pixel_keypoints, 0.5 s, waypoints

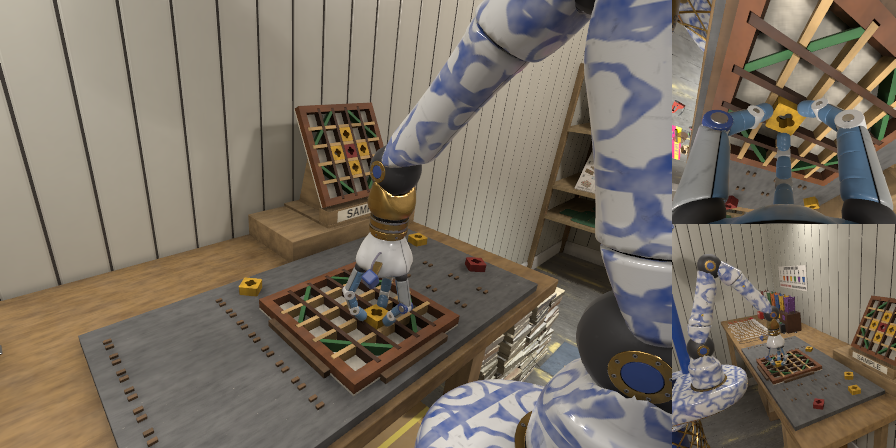R 72 150 660, -6 91 41, -64 -35 69, 36, tips 0 -23 145, 24 13 146, -24 13 146. Base. Camera 452, 4 -92 -39

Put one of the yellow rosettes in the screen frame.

R548539501549641508531623493t500499500i499500500m501500500 B500500500
